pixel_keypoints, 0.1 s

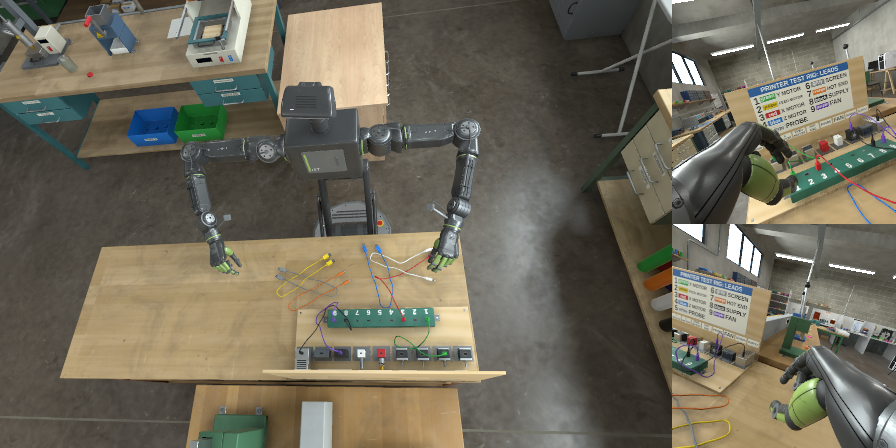R -388 175 1416, 59 65 48, -5 62 -78, 15, tips 15 25 124, 15 68 126, 6 43 74, -10 40 66, -21 39 59. L 343 143 1294, -34 74 58, 9 -59 81, 24, tips 15 -27 124, 24 -67 125, 6 -66 125, -10 -40 66, -21 -39 59. Base. Camera 1492, -15 -43 -89

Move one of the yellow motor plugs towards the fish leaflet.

R391539508414559507413566515t500502500i500497500m500500500r500500500l500500500 L611522500593551503594566497t499501501i501499500m500500500r500500500l500500500 B500500500
